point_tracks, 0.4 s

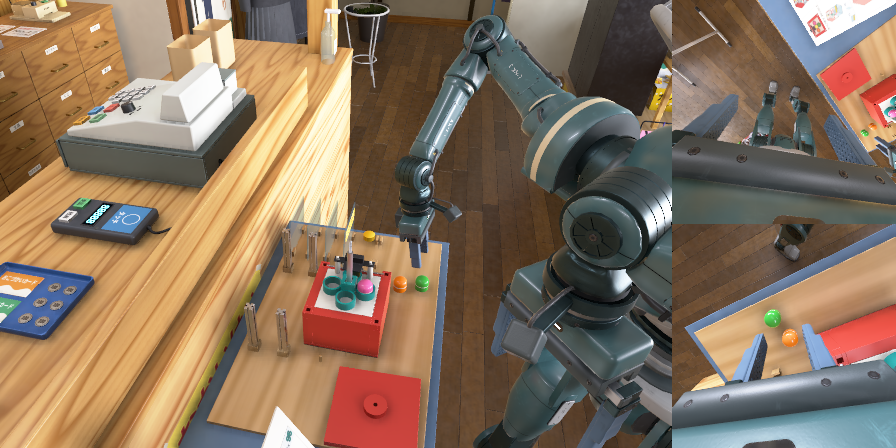R 188 69 1136, 15 82 55, -40 56 -73, 46. L 202 160 496, -1 79 61, -42 -55 72, 110. Base. Camera 876, 1 -79 -61
0: (415.6, 208.9, 1.071)
1: (423.0, 245.2, 1.160)
2: (414.7, 262.9, 1.112)
10: (579.6, 301.4, 0.422)
11: (498.8, 339.5, 0.542)
12: (595.2, 445.2, 0.449)
base: (0.000, 0.000, 0.000)

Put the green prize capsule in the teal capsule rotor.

0: (414.7, 226.3, 1.120)
1: (425.8, 260.7, 1.205)
2: (418.7, 278.2, 1.156)
10: (578.9, 301.7, 0.423)
11: (498.4, 339.9, 0.542)
12: (594.7, 445.5, 0.449)
